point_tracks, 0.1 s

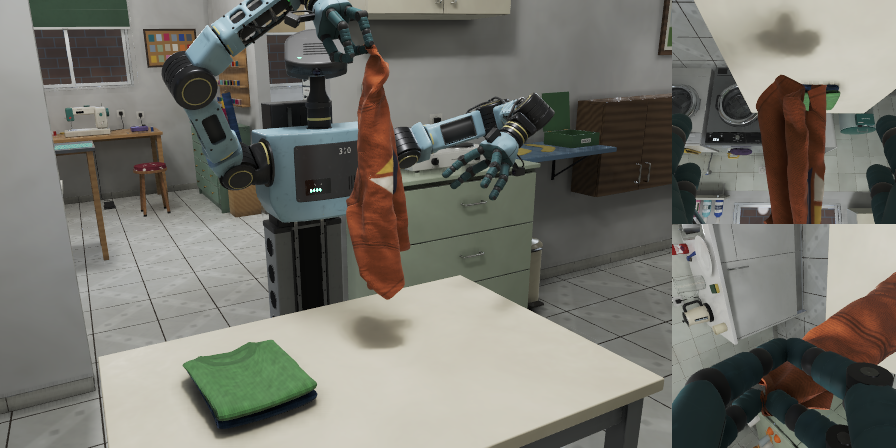R 38 -314 1013, 46 78 -43, -20 56 80, 0, tips 19 -3 131, 19 7 132, -19 -5 128, -19 -20 129. L 292 -88 1211, -68 73 -13, 42 23 -88, 112, tips 19 66 131, 19 -66 131, -19 -66 131, -19 66 131. Base. Camera 548, -4 -96 -27
0: (326.1, 10.8, 1.065)
1: (357.2, 46.6, 1.005)
2: (354.7, 55.5, 1.021)
3: (0.019, -0.003, 0.131)
4: (0.019, 0.007, 0.132)
5: (-0.019, -0.005, 0.128)
6: (-0.019, -0.020, 0.129)
10: (504.0, 143.6, 1.227)
11: (489.1, 187.8, 1.153)
12: (450.7, 177.6, 1.268)
13: (0.019, 0.066, 0.131)
14: (0.019, -0.066, 0.131)
15: (-0.019, -0.066, 0.131)
16: (-0.019, 0.066, 0.131)
base: (0.000, 0.000, 0.000)

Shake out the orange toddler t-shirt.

0: (325.7, 11.0, 1.065)
1: (356.8, 46.7, 1.005)
2: (354.3, 55.6, 1.021)
3: (0.019, 0.026, 0.111)
4: (0.019, -0.033, 0.100)
5: (-0.019, -0.034, 0.102)
6: (-0.019, 0.015, 0.110)
10: (504.0, 143.5, 1.226)
11: (489.2, 187.8, 1.153)
12: (450.8, 177.5, 1.268)
